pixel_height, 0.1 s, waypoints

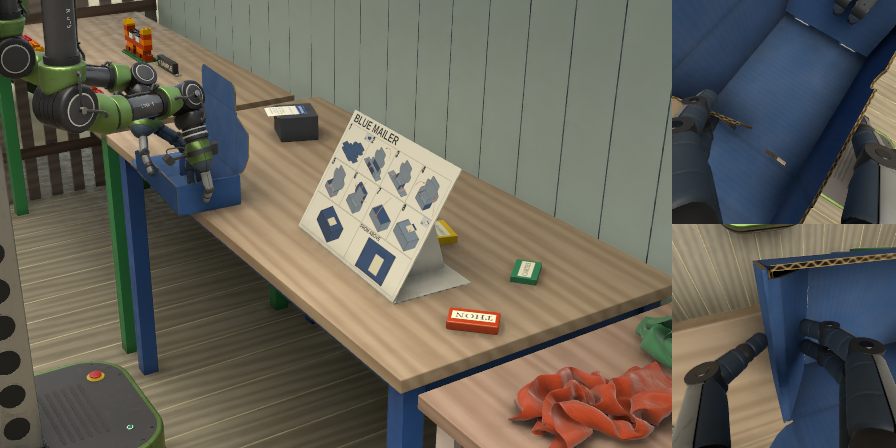R -320 946 2242, -2 96 27, -48 -24 84, 30, tips 0 -25 146, 12 22 146, -12 22 147. L -419 932 2407, 57 76 -33, -54 4 -84, 126, tips 0 75 145, 12 -72 147, -12 -74 147. Base. Camera 995, 0 42 91, 100 0 0

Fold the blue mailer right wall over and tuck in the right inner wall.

R202194038482502487498t500500500i500495499m500501499 L169160064499500498491t500498500i500471483m500545506 B501499500
